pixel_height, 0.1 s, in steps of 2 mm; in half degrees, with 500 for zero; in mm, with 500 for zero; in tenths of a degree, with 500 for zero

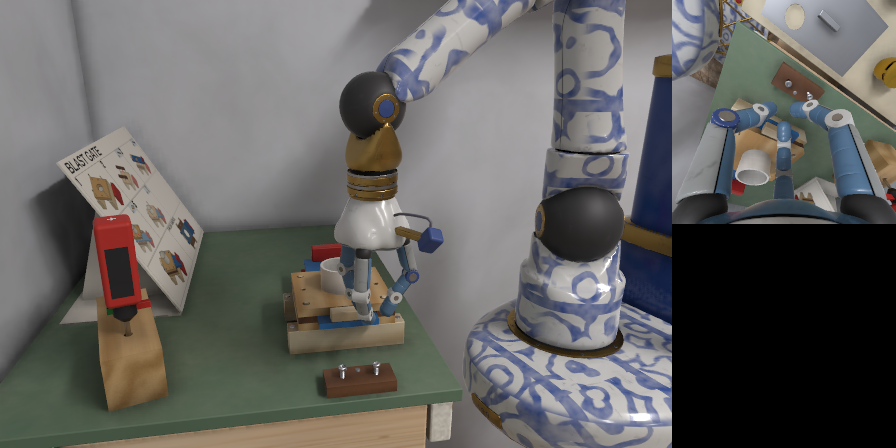R 42 305 587, 1 100 1, -98 1 -19, 18, tips 0 -18 146, 14 8 146, -15 8 146. Base. Camera 1248, 0 31 95, 100 1 0

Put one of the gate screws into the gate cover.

R375325462499500500504t500499501i503502501m498501501
